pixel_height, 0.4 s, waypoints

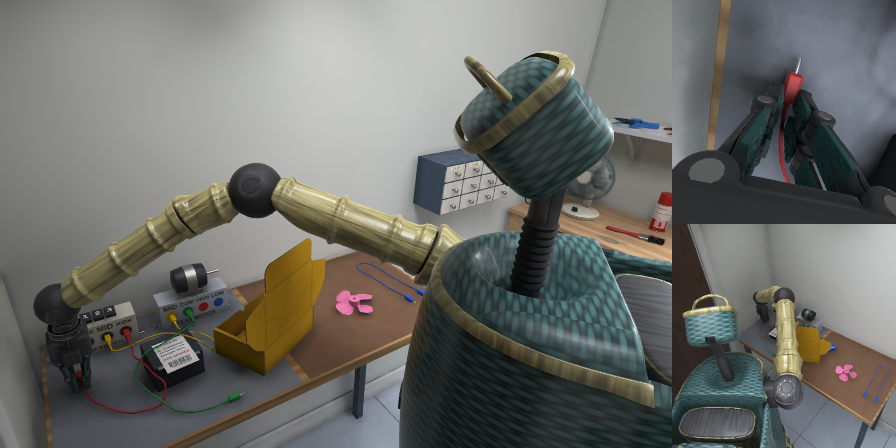R -584 786 790, -7 99 10, 85 1 53, 13. Base. Camera 820, 1 42 91, 100 -3 0

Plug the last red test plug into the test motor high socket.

R094342116500499500487 B500500500
